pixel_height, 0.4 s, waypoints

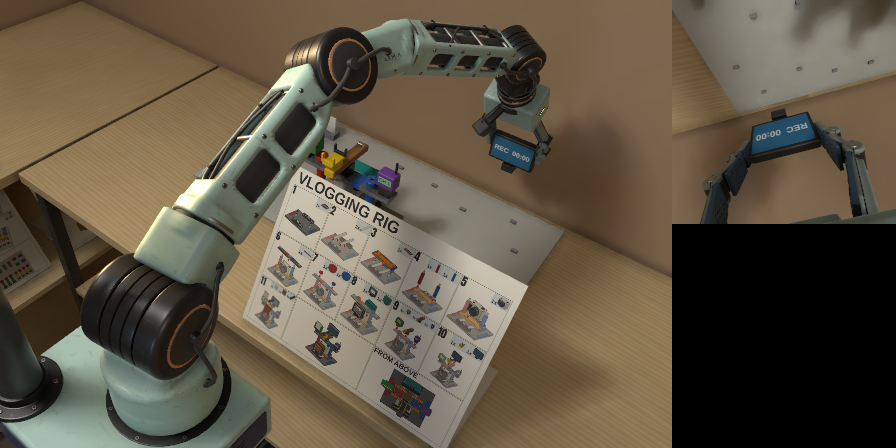R 386 703 986, 29 88 38, -80 0 60, 91. Base. Camera 912, 3 69 73, 100 -5 0

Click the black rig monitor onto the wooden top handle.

R447120252499501500491 B500500500
